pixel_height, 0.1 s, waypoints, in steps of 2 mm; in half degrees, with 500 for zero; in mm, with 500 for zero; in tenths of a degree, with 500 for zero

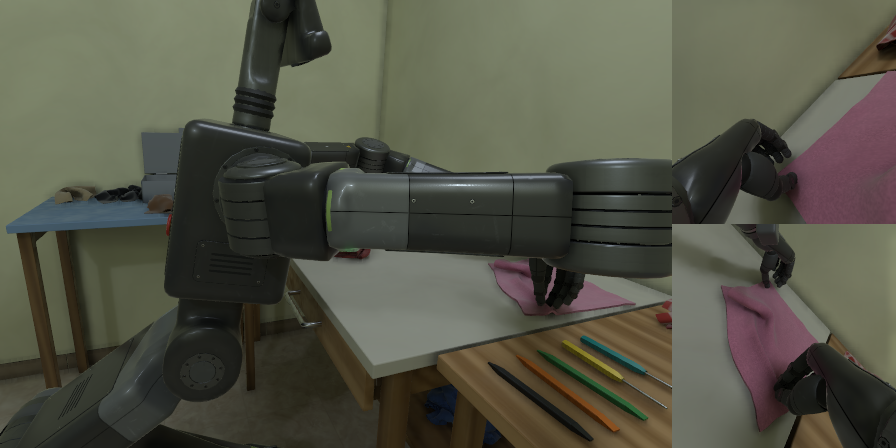R 409 315 669, 1 100 1, 82 -2 58, 0, tips 14 42 124, 20 48 124, 3 54 126, -13 47 122, -28 49 110. L 541 316 922, 37 93 0, -93 37 0, 21, tips 15 -29 125, 21 -65 125, 4 -66 125, -13 -66 122, -28 -68 110. Base. Camera 1139, 1 26 96, 100 -4 0

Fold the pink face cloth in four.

R533297412500500500500t506531484i500486493m501488494r500501500l500501500 L534256409500500501508t499508501m500500500r500500500l500500500 B500499500
